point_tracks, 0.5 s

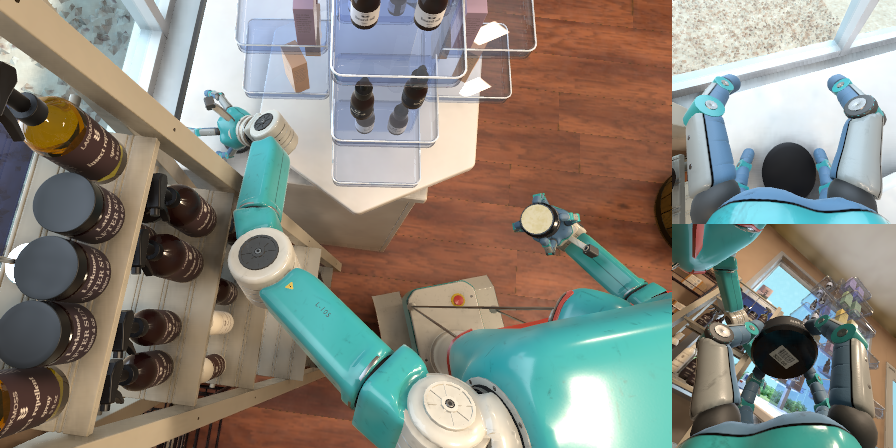R 396 -5 871, -61 -11 -78, -8 -98 20, 60, tips 0 -37 122, 37 0 122, 0 37 122, -36 0 122. L -264 -215 978, -70 -24 67, -7 -92 -40, 116, tips 0 65 123, 65 0 123, 0 -65 123, -65 0 123. Camera 1784, 0 -22 -98
0: (553.7, 226.9, 0.965)
1: (543.0, 240.5, 0.863)
2: (536.0, 200.3, 0.880)
3: (0.000, -0.037, 0.122)
4: (0.037, 0.000, 0.122)
5: (0.000, 0.037, 0.122)
6: (-0.036, 0.000, 0.122)
10: (244.9, 129.1, 0.897)
11: (207.8, 91.4, 0.951)
12: (218.8, 154.4, 1.005)
13: (0.000, 0.065, 0.123)
14: (0.065, 0.000, 0.123)
15: (0.000, -0.065, 0.123)
16: (-0.065, 0.000, 0.123)

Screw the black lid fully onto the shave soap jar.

0: (553.8, 227.0, 0.965)
1: (542.4, 236.8, 0.864)
2: (536.7, 204.1, 0.877)
3: (0.000, -0.002, 0.107)
4: (-0.010, 0.000, 0.096)
5: (0.002, -0.009, 0.095)
6: (0.009, 0.000, 0.095)
10: (244.6, 134.9, 0.889)
11: (202.2, 107.9, 0.951)
12: (225.0, 168.7, 0.998)
